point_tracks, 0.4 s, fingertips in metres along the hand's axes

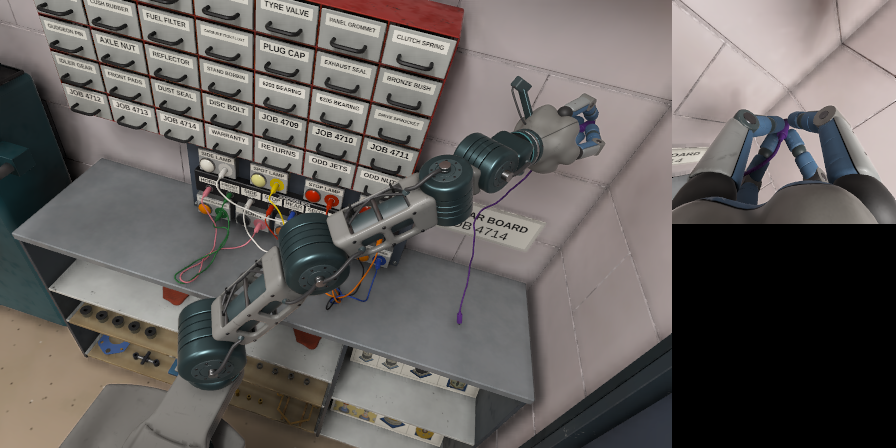R 432 -171 740, 83 -31 47, 55 63 -55, 6, tips 0 -12 156, 20 0 158, 0 13 157, -21 0 157. Base. Camera 1644, 14 -70 -70
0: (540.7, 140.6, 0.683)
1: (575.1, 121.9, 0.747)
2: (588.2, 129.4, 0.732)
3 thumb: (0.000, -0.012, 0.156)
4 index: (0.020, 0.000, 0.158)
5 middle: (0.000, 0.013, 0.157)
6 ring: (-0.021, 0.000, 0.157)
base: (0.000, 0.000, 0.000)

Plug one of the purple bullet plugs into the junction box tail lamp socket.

0: (485.8, 150.5, 0.672)
1: (523.6, 130.3, 0.738)
2: (533.5, 135.4, 0.726)
3 thumb: (0.000, 0.016, 0.137)
4 index: (0.021, 0.000, 0.158)
5 middle: (0.000, -0.029, 0.121)
6 ring: (-0.020, 0.000, 0.157)
